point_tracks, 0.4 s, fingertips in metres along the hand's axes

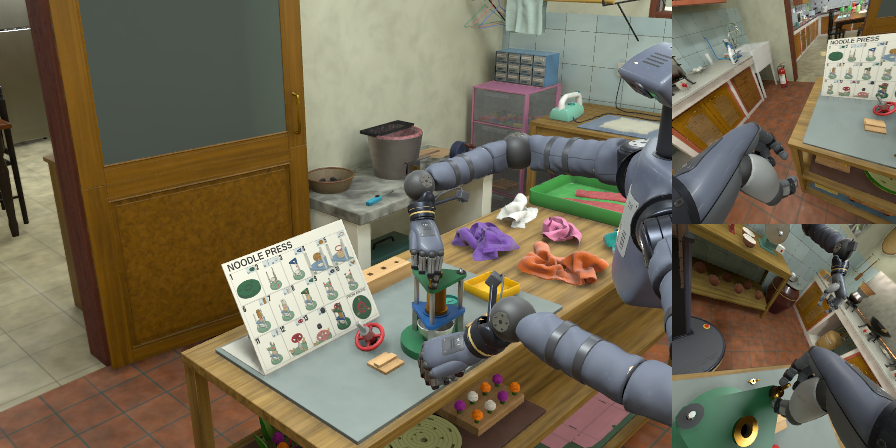R 226 127 1678, 3 93 38, 7 37 -92, 8, tips 14 30 125, 15 63 125, 6 43 74, -10 40 66, -21 39 59. L 192 273 1301, 7 68 73, 100 0 -10, 15, tips 15 -26 124, 15 -68 125, 7 -43 74, -10 -40 66, -22 -39 59. Base. Camera 978, -3 -93 -37
0: (432.6, 230.1, 1.633)
1: (430.6, 274.8, 1.691)
2: (433.0, 280.1, 1.665)
3 thumb: (0.014, 0.030, 0.125)
4 index: (0.015, 0.063, 0.125)
5 middle: (0.006, 0.043, 0.074)
6 ring: (-0.010, 0.040, 0.066)
7 little: (-0.021, 0.039, 0.059)
10: (443.5, 336.1, 1.214)
11: (450.5, 374.0, 1.299)
12: (431.0, 373.6, 1.303)
13 thumb: (0.015, -0.026, 0.124)
14 index: (0.015, -0.068, 0.125)
15 middle: (0.007, -0.043, 0.074)
16 ring: (-0.010, -0.040, 0.066)
17 little: (-0.022, -0.039, 0.059)
base: (0.000, 0.000, 0.000)

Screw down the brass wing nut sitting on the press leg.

0: (432.8, 229.7, 1.632)
1: (434.7, 275.0, 1.687)
2: (429.1, 279.5, 1.667)
3 thumb: (0.016, 0.031, 0.124)
4 index: (0.014, 0.063, 0.125)
5 middle: (0.006, 0.043, 0.073)
10: (443.8, 336.0, 1.214)
11: (450.9, 373.9, 1.299)
12: (431.2, 373.5, 1.303)
15 middle: (0.007, -0.044, 0.074)
17 little: (-0.021, -0.039, 0.059)
